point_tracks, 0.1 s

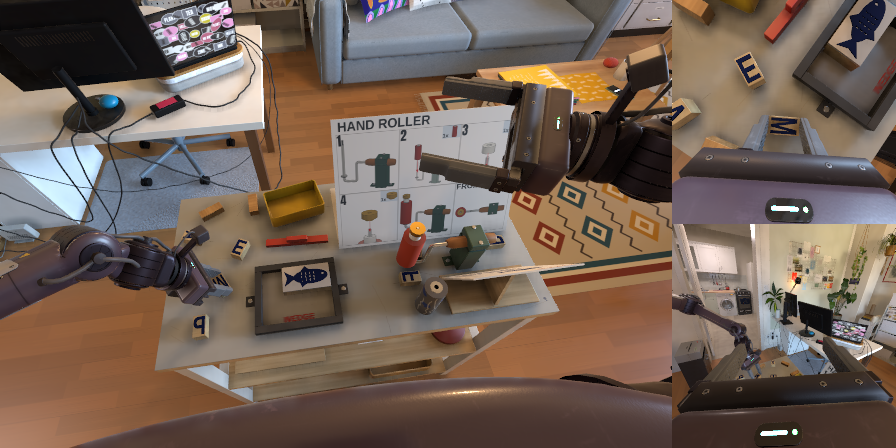R 122 -114 369, -93 -25 26, 34 -84 41, 110. L -253 126 711, 32 30 90, 63 65 -44, 44. Base. Head -8 56. Camera 692, 0 -56 -83
0: (560.2, 142.0, 0.338)
1: (429.6, 166.3, 0.342)
2: (453.6, 83.4, 0.396)
10: (177.2, 272.1, 0.603)
11: (225.8, 291.8, 0.697)
12: (212.0, 270.6, 0.725)
base: (0.000, 0.000, 0.000)
head: (-0.140, 0.976)

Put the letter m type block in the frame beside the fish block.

0: (560.3, 142.0, 0.338)
1: (429.7, 166.4, 0.342)
2: (453.6, 83.3, 0.396)
10: (170.6, 271.5, 0.584)
11: (220.1, 288.8, 0.682)
12: (207.1, 271.2, 0.705)
